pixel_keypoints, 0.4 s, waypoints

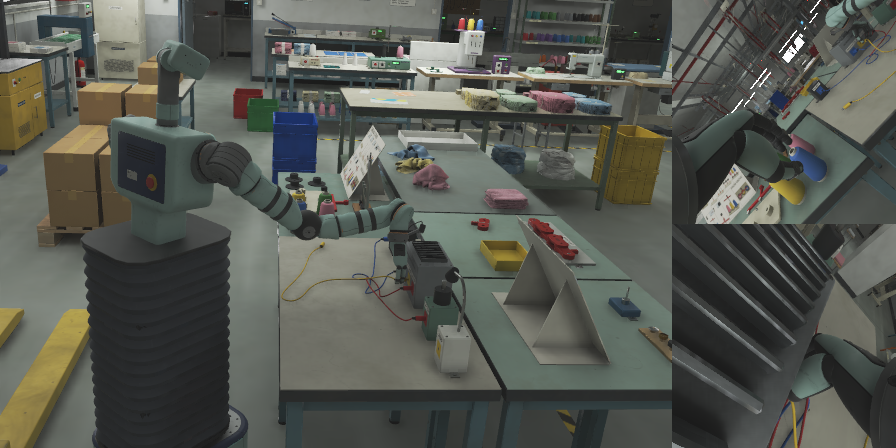R 196 167 2069, -3 81 59, -4 59 -81, 9, tips 13 29 104, 17 51 105, 4 50 105. L -329 -174 2495, 37 86 35, -93 34 14, 25, tips 13 -20 104, 18 -59 105, 3 -58 105. Base. Camera 914, 5 -94 -34

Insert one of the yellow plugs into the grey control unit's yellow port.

R567534500563576498563583502t502510497i500493498m500497499 L398386500405433500418425500t500501501i500500500m500500500 B500500500
